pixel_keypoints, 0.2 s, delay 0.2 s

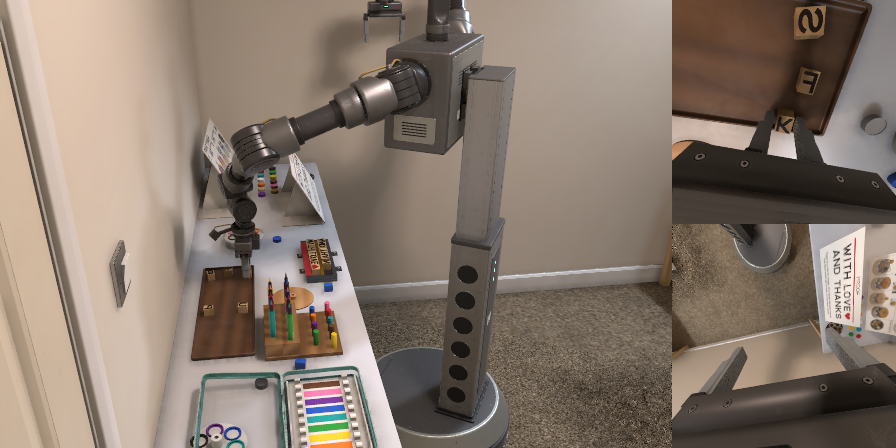R 166 -643 2119, 1 90 43, -99 6 -11, 110. L -267 140 1830, 1 91 42, -6 -42 91, 29. Base. Camera 1706, -1 -91 -42

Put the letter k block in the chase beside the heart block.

R547168500 L408516500411566494410572507 B500500500
